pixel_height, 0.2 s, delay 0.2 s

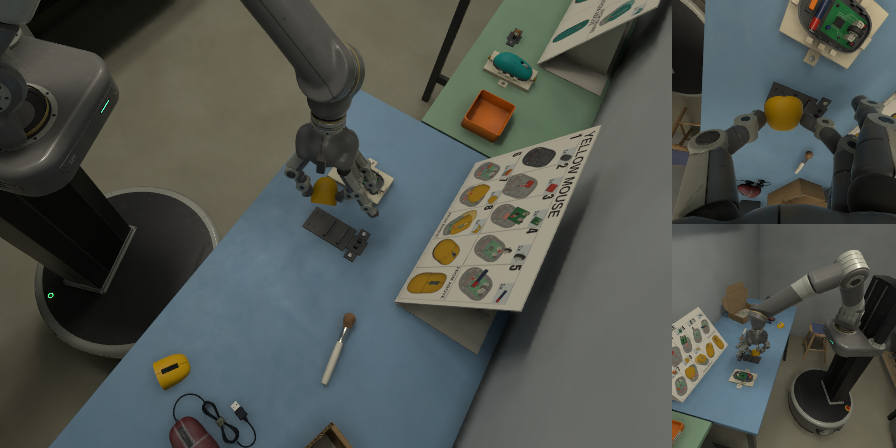R 44 755 434, 3 98 -18, 98 -7 -17, 45, tips 0 -36 176, 30 97 176, 0 32 178, -30 103 174. Camera 861, 8 90 43, 100 -9 0

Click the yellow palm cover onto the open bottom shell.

R339169101479435483485t500508498i500499500m500488497r500506496
